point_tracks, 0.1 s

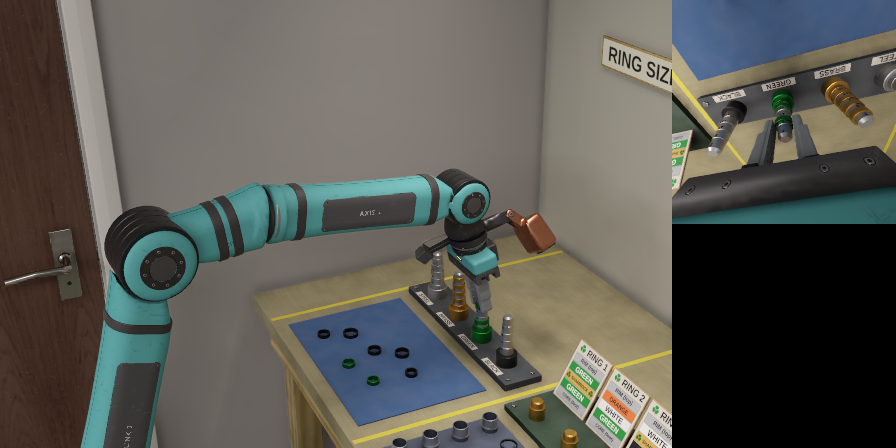R 267 142 1796, 24 84 48, -36 -38 85, 24. Camera 999, -4 -90 -43
0: (468.8, 245.6, 1.738)
1: (485.8, 305.2, 1.777)
2: (474.1, 294.4, 1.815)

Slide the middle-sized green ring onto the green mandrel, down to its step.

0: (468.5, 253.5, 1.745)
1: (484.3, 311.4, 1.788)
2: (475.1, 302.9, 1.817)
